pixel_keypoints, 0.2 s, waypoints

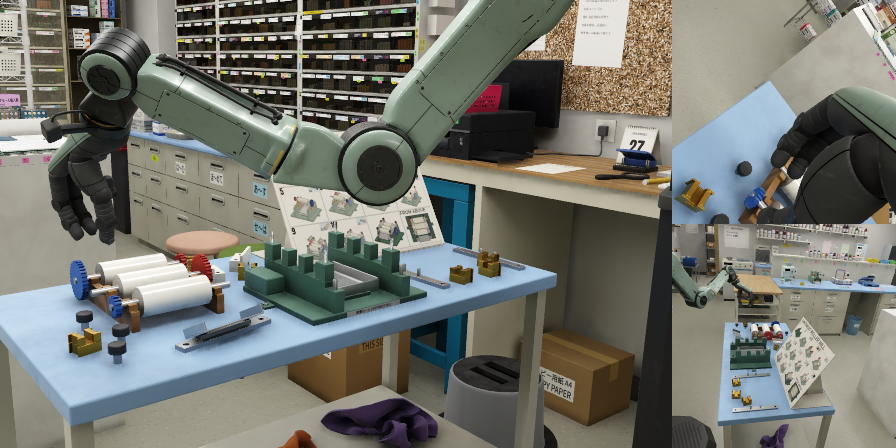R -345 7 1016, 12 93 36, -75 -15 64, 40, tips 20 27 148, 31 86 150, 8 86 150, -14 48 80. Base. Camera 420, 2 -98 -22

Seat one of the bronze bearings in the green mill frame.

R224448501257573501233560503t500500500i500500500m500500500r500500500
